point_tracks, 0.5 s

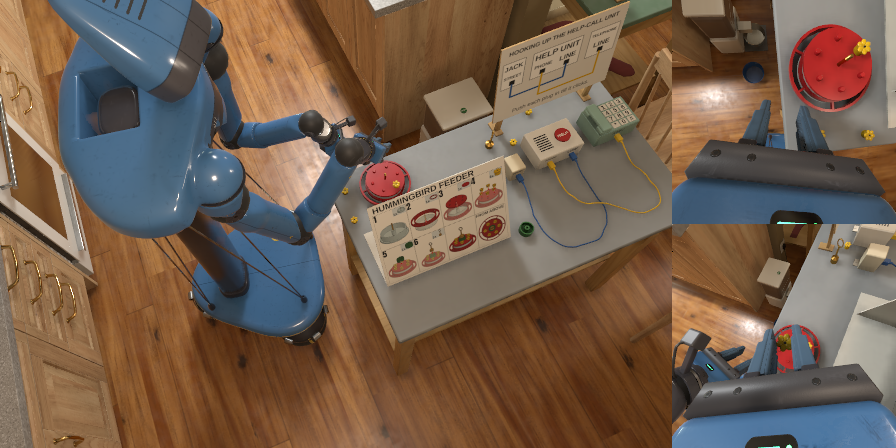R 135 -231 1678, 45 -20 87, 81 51 -30, 24. L 45 -229 1861, 53 30 80, 13 90 -42, 38. Base. Camera 1690, -7 -42 -91
0: (364.5, 147.8, 1.574)
1: (374.9, 140.7, 1.685)
2: (387.3, 147.6, 1.671)
10: (329.1, 137.1, 1.766)
11: (350.0, 159.9, 1.849)
12: (347.5, 145.0, 1.874)
base: (0.000, 0.000, 0.000)

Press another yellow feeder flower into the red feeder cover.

0: (383.9, 144.7, 1.627)
1: (394.8, 145.6, 1.739)
2: (400.2, 149.1, 1.733)
10: (329.2, 137.1, 1.766)
11: (350.2, 160.0, 1.849)
12: (347.6, 145.0, 1.874)
